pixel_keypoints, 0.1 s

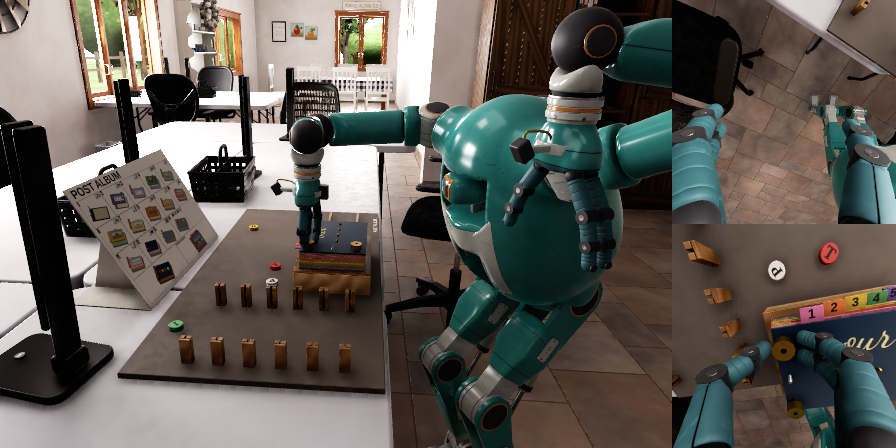R -63 37 1039, -1 93 36, 19 -35 92, 28, tips 0 -23 146, 12 22 146, -12 22 146. L 279 14 599, -1 94 35, -35 -34 88, 126, tips 0 75 145, 12 -74 147, -12 -74 147. Base. Camera 1275, 1 -94 -35

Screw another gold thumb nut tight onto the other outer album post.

R472447500475530498469516503t500500500i500500500m500500500 L728378500 B500500500
